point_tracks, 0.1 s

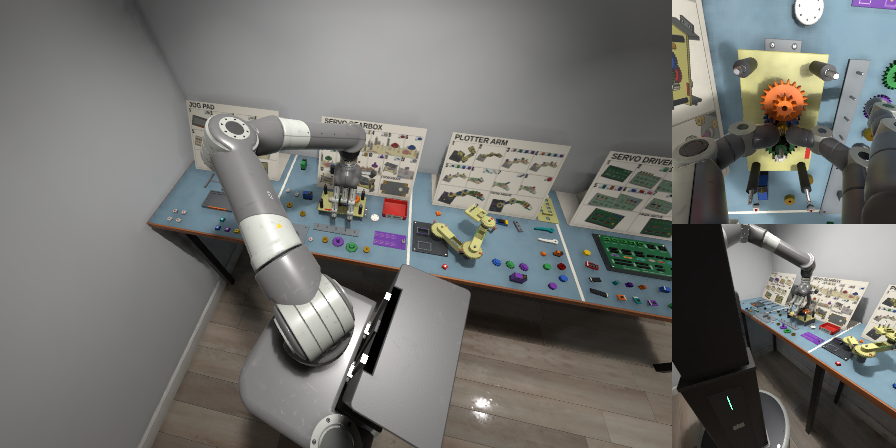R 42 -108 1029, -1 60 80, -20 78 -59, 5, tips 0 -17 158, 30 98 175, 0 12 160, -30 98 175. Base. Head -64 56. Camera 874, 0 -56 -83
0: (346.8, 174.1, 0.933)
1: (345.9, 194.2, 1.037)
2: (344.8, 198.7, 1.022)
3: (0.000, -0.017, 0.158)
4: (0.030, 0.098, 0.175)
5: (0.000, 0.012, 0.160)
6: (-0.030, 0.098, 0.175)
base: (0.000, 0.000, 0.000)
head: (-1.117, 0.976)

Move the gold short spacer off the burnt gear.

0: (346.7, 175.2, 0.937)
1: (345.7, 195.5, 1.039)
2: (344.9, 199.1, 1.027)
3: (0.000, -0.012, 0.155)
5: (0.000, 0.005, 0.157)
